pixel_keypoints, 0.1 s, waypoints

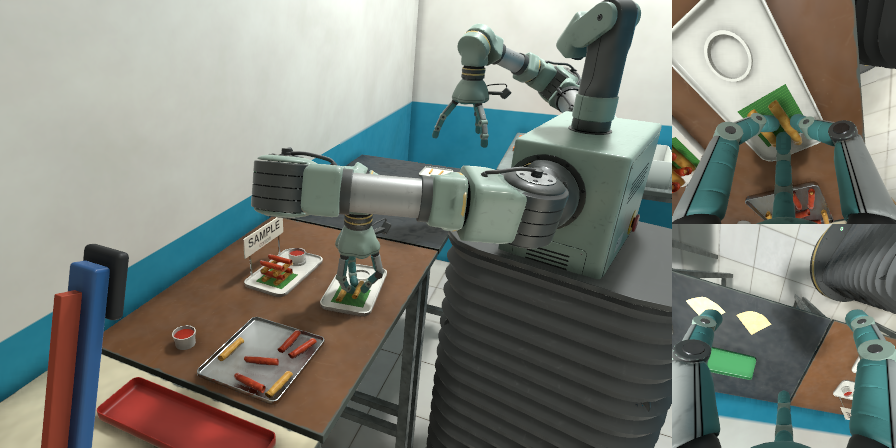R 357 -245 1368, 0 91 42, -63 33 -71, 142, tips 0 -82 147, 71 41 147, -71 41 147. L 46 137 1106, 0 91 42, 96 13 -26, 14, tips 0 17 146, 12 -8 145, -12 -7 145. Base. Camera 628, 1 -91 -42

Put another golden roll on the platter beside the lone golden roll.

R633300500640357500615375500 L521527505525600507513598504t500498499i499502499m501501500 B500501500
